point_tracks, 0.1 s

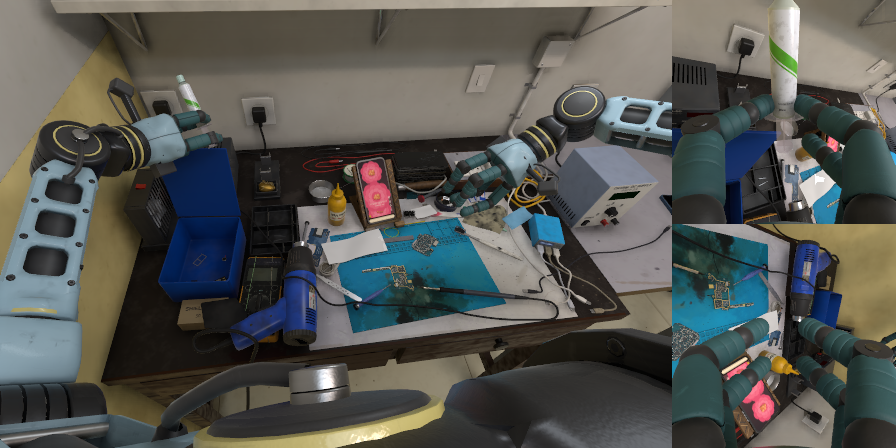R 221 -46 600, -75 59 30, -58 -38 -72, 22, tips 18 -19 131, 19 19 131, -19 19 131, -19 -19 131. L -233 -160 579, 36 -38 85, 88 -18 -45, 12, tips 18 14 131, 19 -14 130, -19 -62 129, -19 24 129. Camera 653, 3 -63 -77
0: (518.8, 154.7, 0.564)
1: (461.2, 202.6, 0.615)
2: (453.9, 192.5, 0.585)
3: (0.018, -0.019, 0.131)
4: (0.019, 0.019, 0.131)
5: (-0.019, 0.019, 0.131)
6: (-0.019, -0.019, 0.131)
10: (142.7, 143.5, 0.477)
11: (207.8, 128.5, 0.572)
12: (195.1, 134.0, 0.587)
13: (0.018, 0.014, 0.131)
14: (0.019, -0.014, 0.130)
15: (-0.019, -0.062, 0.129)
16: (-0.019, 0.024, 0.129)

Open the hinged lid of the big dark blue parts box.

0: (518.9, 154.7, 0.564)
1: (461.3, 202.6, 0.615)
2: (453.9, 192.4, 0.584)
10: (139.6, 149.6, 0.469)
11: (203.7, 134.3, 0.566)
12: (195.7, 137.8, 0.575)
13: (0.018, -0.005, 0.122)
14: (0.020, 0.014, 0.113)
16: (-0.019, 0.023, 0.129)
